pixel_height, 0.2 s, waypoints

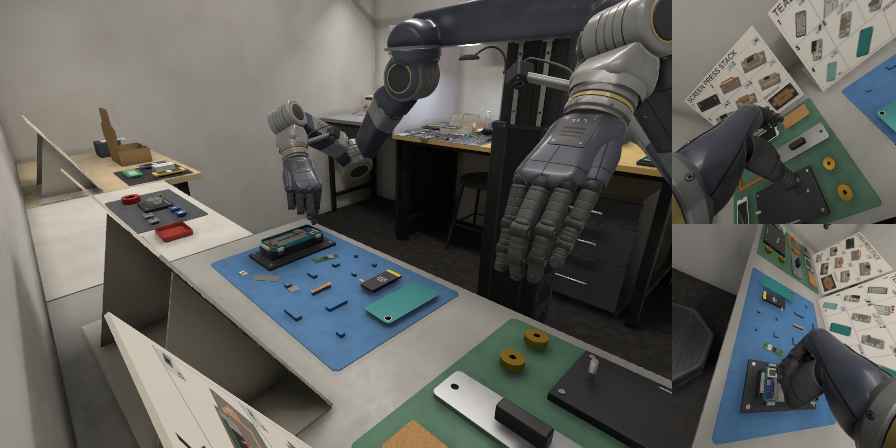R -69 318 813, 0 100 0, 31 0 -95, 0, tips 22 44 80, 17 47 124, 6 44 74, -10 40 67, -22 39 60. L 208 194 387, 0 100 0, 77 0 63, 96, tips 15 12 123, 21 -106 124, 4 -106 125, -13 -107 122, -28 -104 102. Base. Camera 386, -2 38 93, 100 5 0

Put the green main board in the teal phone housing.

R315220068500519500500t500500500i500500501m500500500r500500500l500500501 L535243193500500500500 B500500500
